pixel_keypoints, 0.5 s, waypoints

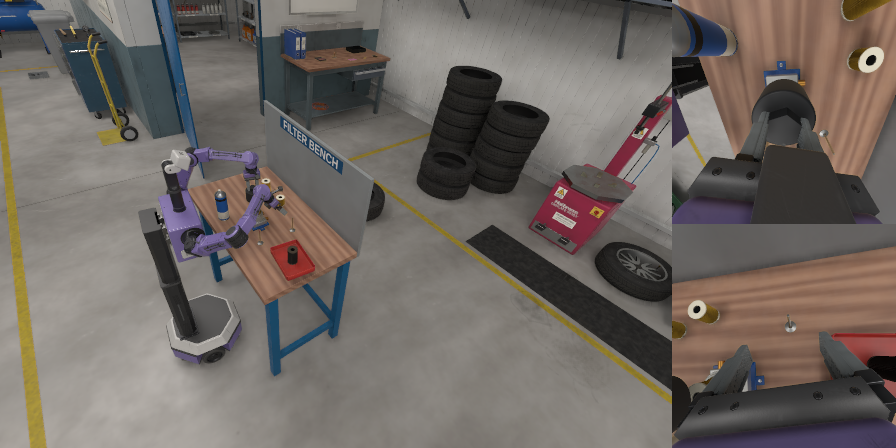R -339 -95 2025, 35 40 85, 65 55 -53, 94. L -518 -226 2082, -10 75 66, 91 -20 36, 41. Base. Camera 2517, 9 -75 -66

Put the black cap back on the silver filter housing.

R440467491447474491456490487 L417436510421457510416462509 B500500500
